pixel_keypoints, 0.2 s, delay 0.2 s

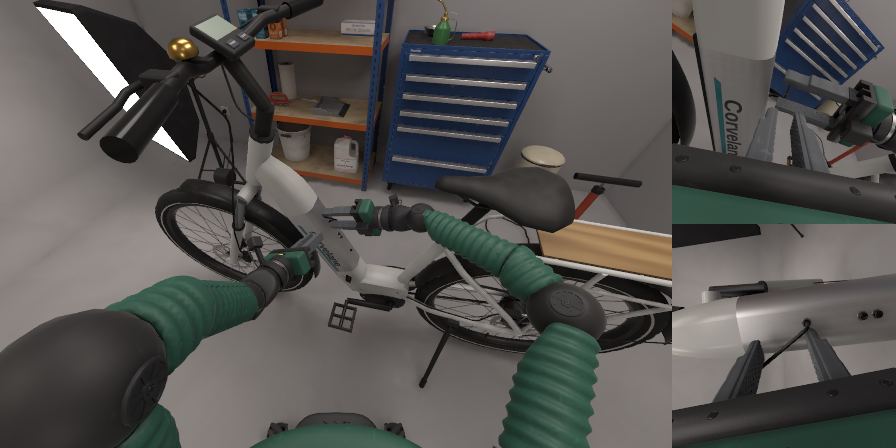R -13 -16 773, -84 -1 54, 44 58 69, 50. L -58 37 694, 43 -41 80, 85 -12 -52, 18. Base. Head 0 44. Camera 1235, 0 -72 -70

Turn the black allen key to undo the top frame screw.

R531495497489489501500504497 L452554500 B500500500 E499500
